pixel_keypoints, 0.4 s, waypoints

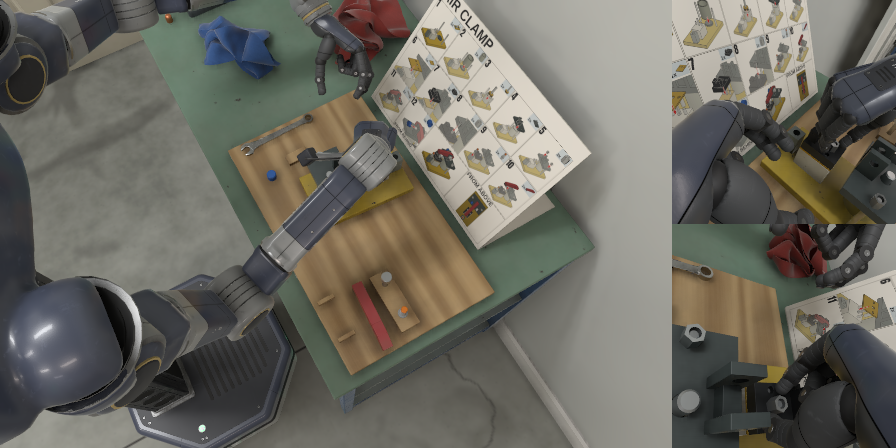R 61 -123 1066, 9 37 92, 7 -93 36, 9, tips 14 30 124, 15 65 126, 7 43 74, -10 41 65, -21 40 58. L 8 -260 1062, -9 95 31, -99 -12 7, 53, tips 15 -13 125, 24 -81 126, 7 -81 126, -10 -40 66, -21 -39 59. Base. Camera 1049, -2 -37 -93

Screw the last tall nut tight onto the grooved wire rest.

R530360498534411501527398498t500500500i500500500m500500500r500499501l500500501 L509201500484296500524302500t500500500i500500500m500500500r500500500l500500500 B500500500
